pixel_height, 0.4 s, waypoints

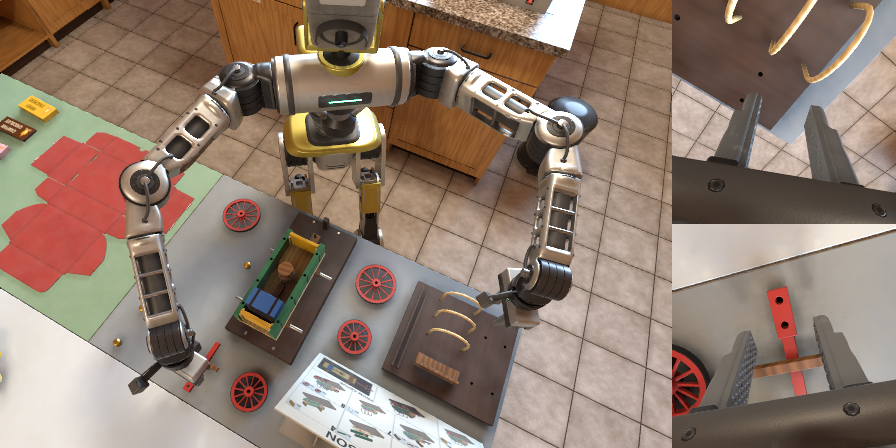R -316 919 102, -10 98 -18, -88 0 47, 46. L 379 809 222, 0 100 1, 6 -1 100, 36. Base. Camera 953, 2 88 48, 100 -2 0

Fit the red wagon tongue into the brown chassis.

R193375000 L497310144 B500500500
